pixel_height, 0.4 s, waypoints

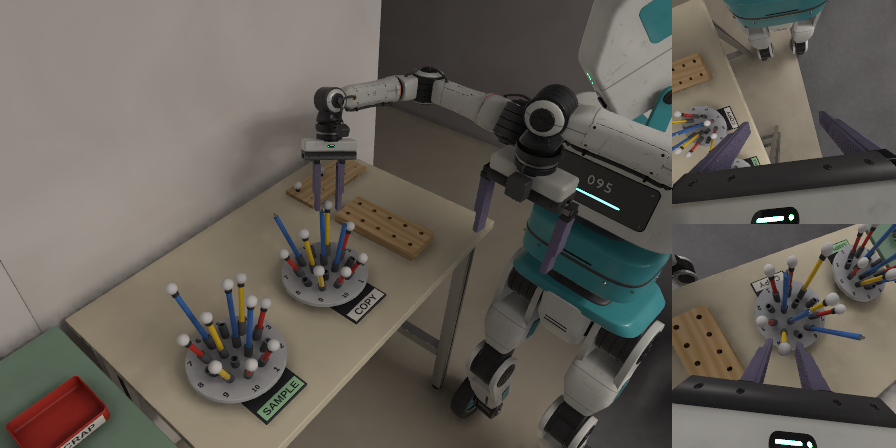R -23 836 1046, -3 90 -43, -97 -13 -21, 42. L 305 632 682, 0 100 0, 66 0 -75, 128. Base. Camera 988, 0 65 76, 100 0 0

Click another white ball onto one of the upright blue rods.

R328187187502499501500 L511243356 B500500500
